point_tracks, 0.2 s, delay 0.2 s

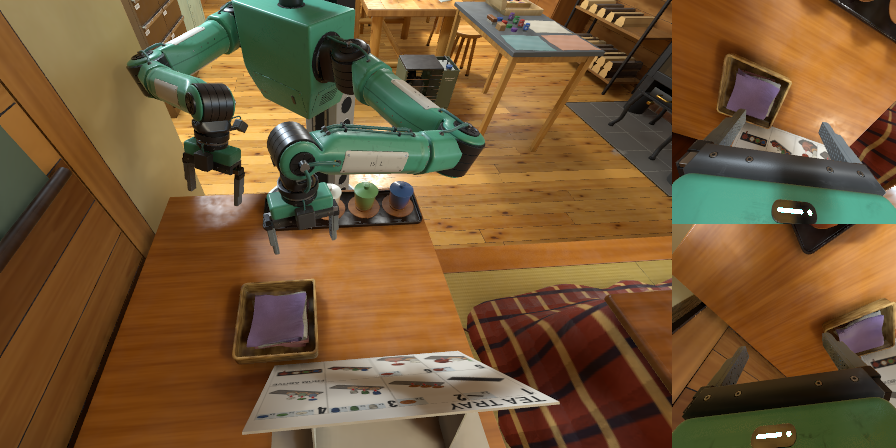R -288 -75 722, -19 79 58, 95 30 -10, 110. L -63 33 621, 1 70 71, 95 -23 21, 109. Base. Camera 725, 2 -65 -76
0: (211.7, 143.9, 0.653)
1: (189.1, 183.6, 0.728)
2: (238.8, 199.6, 0.715)
10: (298.4, 193.7, 0.535)
11: (333.9, 231.7, 0.635)
12: (272.7, 246.8, 0.607)
base: (0.000, 0.000, 0.000)

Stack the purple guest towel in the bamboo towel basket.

0: (212.3, 138.2, 0.646)
1: (189.7, 179.0, 0.722)
2: (239.8, 194.9, 0.708)
10: (302.3, 186.3, 0.535)
11: (337.0, 224.7, 0.635)
12: (276.4, 240.8, 0.606)
